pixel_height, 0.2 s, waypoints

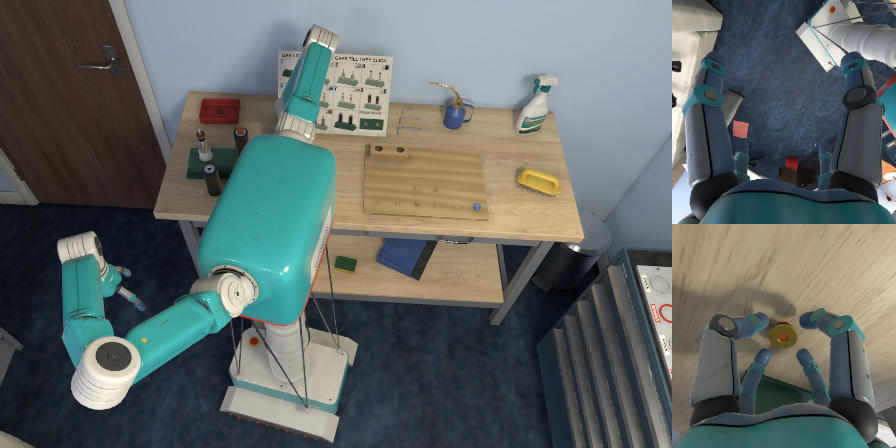R -133 1527 1366, 0 100 0, -25 0 -97, 46, tips 0 -30 123, 30 0 123, 0 29 123, -29 0 123. L -488 1160 570, -1 100 -1, 25 1 97, 126, tips 0 73 123, 73 0 123, 0 -73 123, -73 0 123. Base. Camera 1552, 2 83 56, 100 -3 0

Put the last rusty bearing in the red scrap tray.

R287145057500500500499t500500500i500500500m500500500r500500500 L112298392 B500500500
